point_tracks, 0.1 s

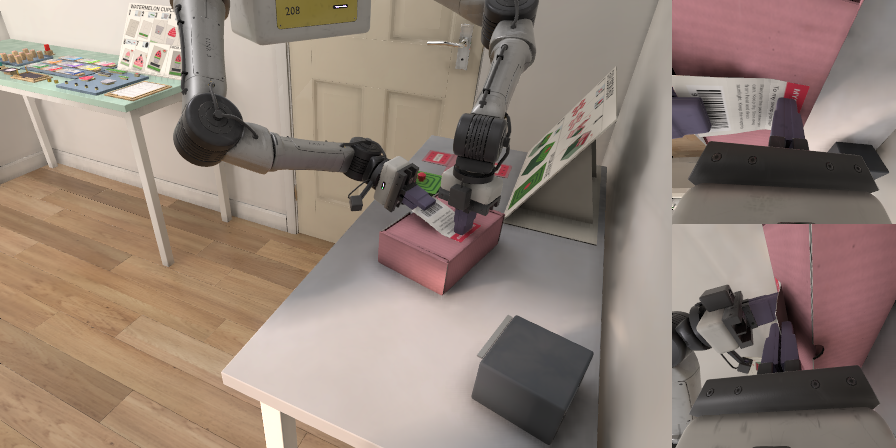R 175 -38 901, 71 57 -41, -19 72 67, 1. L 239 1 857, 0 84 55, 74 37 -57, 0. Base. Camera 1352, 0 -84 -54
0: (378.4, 171.4, 0.950)
1: (425.6, 199.6, 0.894)
2: (422.2, 207.4, 0.908)
10: (473.6, 165.6, 0.791)
11: (467.6, 225.6, 0.851)
12: (458.1, 221.7, 0.862)
base: (0.000, 0.000, 0.000)

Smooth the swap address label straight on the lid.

0: (378.3, 171.1, 0.950)
1: (426.6, 196.9, 0.890)
2: (421.1, 209.5, 0.912)
10: (472.8, 168.5, 0.794)
11: (467.0, 228.2, 0.854)
12: (457.4, 224.1, 0.866)
